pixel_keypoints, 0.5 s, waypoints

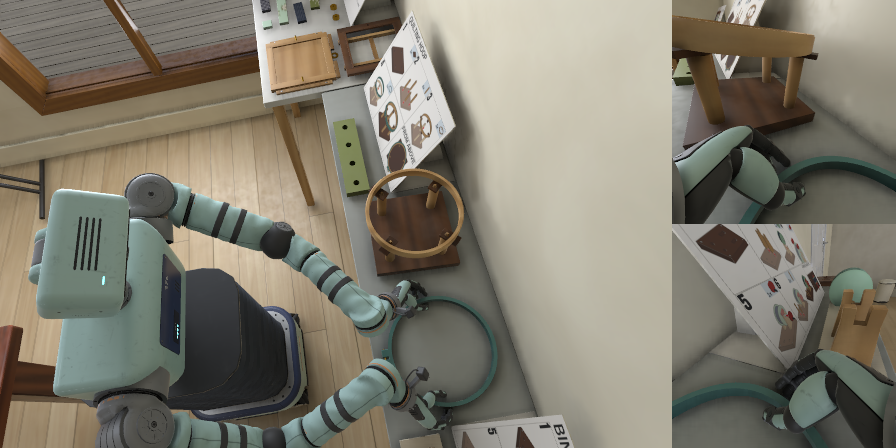R 250 412 920, 74 -2 67, 23 95 -23, 24, tips 13 21 105, 18 58 105, 3 58 105. L 225 194 1028, 79 41 46, -5 79 -61, 14, tips 13 -21 104, 13 -58 105, 5 -36 62. Base. Camera 1874, -10 -42 -90

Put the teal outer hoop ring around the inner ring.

R575788508604743508610779507t500499500i500500500m500500500 L554594499588628498587606502t500500500i500500500m500499500 B500500500
